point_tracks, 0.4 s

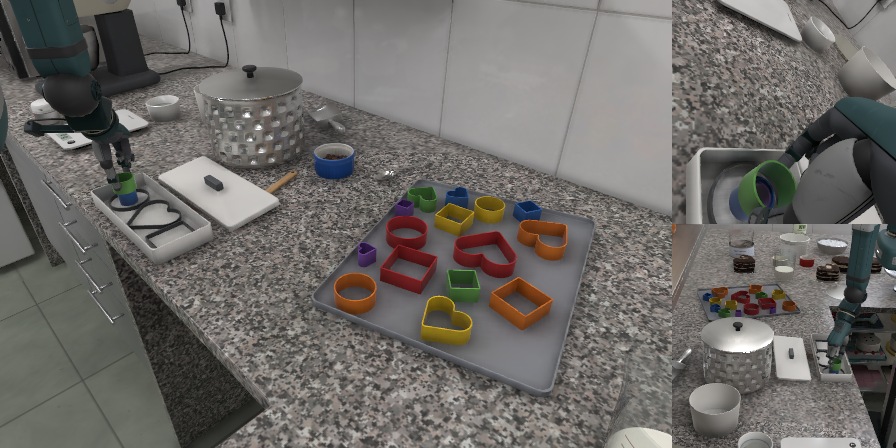R -420 -93 944, 0 83 55, -3 -55 83, 25, tips 15 19 124, 15 74 125, 6 44 69. Base. Camera 498, -3 -83 -56
0: (104.5, 117.5, 0.878)
1: (116.8, 181.4, 0.925)
2: (124.7, 170.5, 0.963)
3: (0.015, 0.019, 0.124)
4: (0.015, 0.074, 0.125)
5: (0.006, 0.044, 0.069)
base: (0.000, 0.000, 0.000)

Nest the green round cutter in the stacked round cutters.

0: (107.9, 128.5, 0.889)
1: (121.1, 189.2, 0.943)
2: (126.3, 181.7, 0.969)
3: (0.015, 0.022, 0.123)
4: (0.015, 0.071, 0.124)
